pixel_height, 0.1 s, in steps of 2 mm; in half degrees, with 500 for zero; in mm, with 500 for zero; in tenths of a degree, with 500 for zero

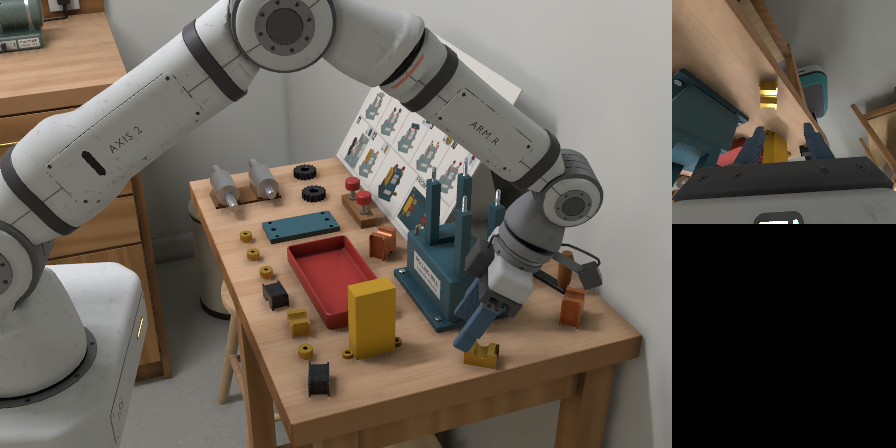R 146 631 848, -45 89 7, -15 0 -99, 55. Base. Camera 1551, -1 49 87, 100 3 0

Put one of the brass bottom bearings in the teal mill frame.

R482332454500525501500 B500500500
